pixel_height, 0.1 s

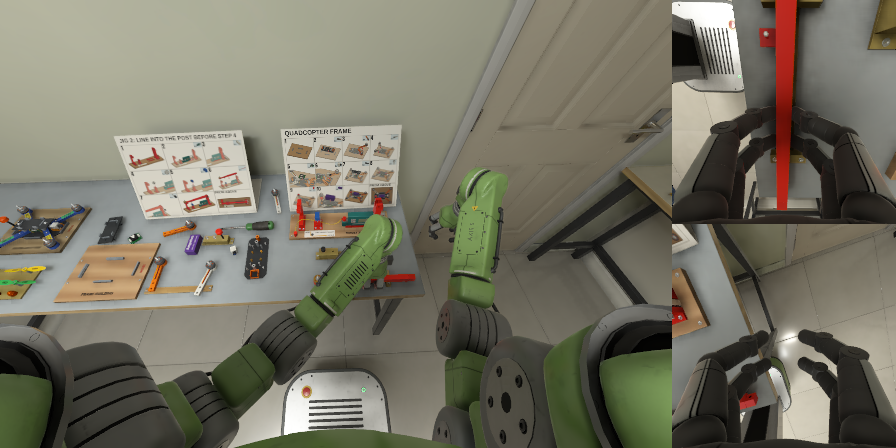R 339 632 428, 6 98 19, 97 -1 -24, 32, tips 19 -24 147, 18 24 147, -18 24 147, -18 -24 146. L 106 718 312, 1 100 -1, -2 1 100, 9, tips 18 12 146, 18 -13 146, -18 -13 146, -18 12 146. Base. Head -2 54. Camera 744, 0 81 59, 100 0 0

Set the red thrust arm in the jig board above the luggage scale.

R443232112500500500501t500500500i500500500m500500500r500500500 L370273053500500500491t500469481i500542470m500542471r500458470 B500500500
